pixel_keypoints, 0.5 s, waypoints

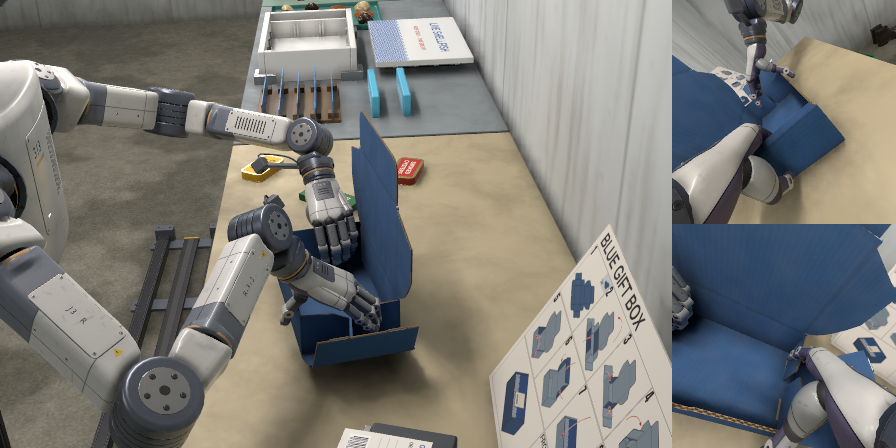R -10 152 1389, -3 77 63, 100 -1 6, 96, tips 14 -22 118, 21 116 118, 4 115 120, -13 116 116, -28 112 97. L -16 59 1601, 14 93 34, -19 -31 93, 16, tips 16 -36 122, 21 -67 125, 4 -67 125, -13 -67 122, -28 -66 109. Base. Camera 843, -4 -88 -48

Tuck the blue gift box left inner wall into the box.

R495564502456648502529647503t500506502i496498501m505495501r500500500l500501499 L480453501489543496492548505t502481493i499516495m500509497r501508498l500501500 B500500500
